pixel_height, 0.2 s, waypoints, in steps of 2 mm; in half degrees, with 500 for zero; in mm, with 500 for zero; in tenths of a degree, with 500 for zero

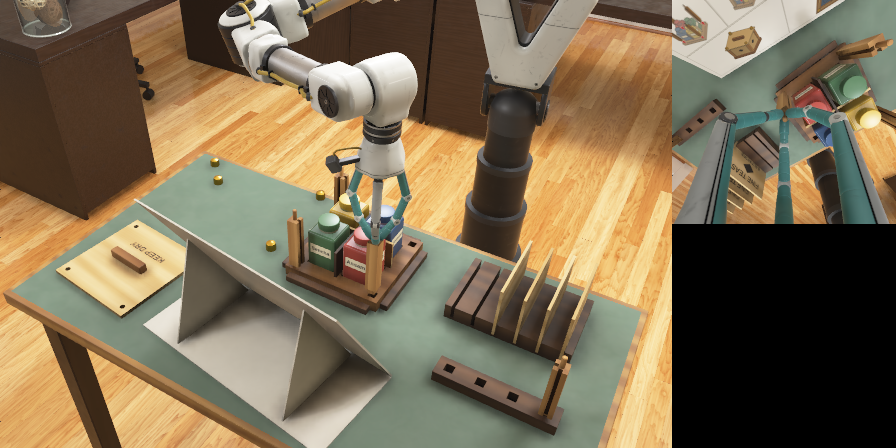R 72 724 872, 0 100 0, 13 0 99, 4, tips 0 -7 198, 8 5 198, -7 4 198. Base. Camera 1691, 0 62 78, 100 0 0

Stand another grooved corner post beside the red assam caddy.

R375238479500501500496t500506498i492495497m508495497 B500500500
